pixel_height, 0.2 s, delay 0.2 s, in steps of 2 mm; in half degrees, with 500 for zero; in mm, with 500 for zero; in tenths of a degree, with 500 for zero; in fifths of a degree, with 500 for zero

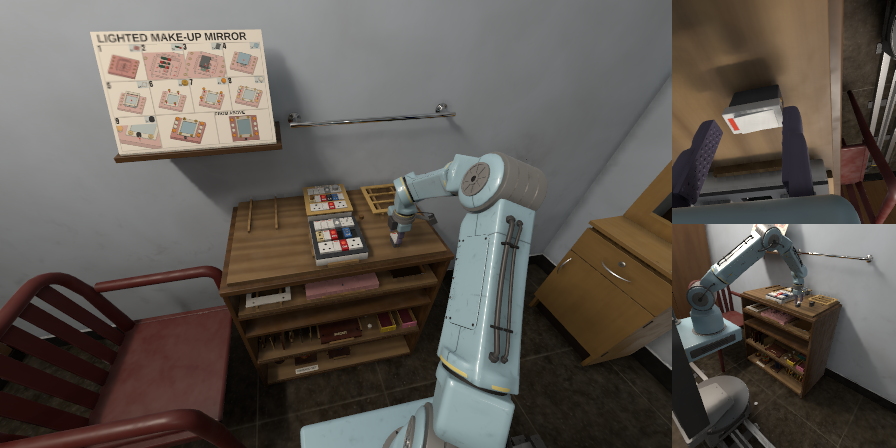R 208 596 637, 0 100 0, 20 0 -98, 53. Base. Head -11 40. Camera 1436, 0 64 77, 100 0 0

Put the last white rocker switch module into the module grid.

R397239418500500500482 E499500
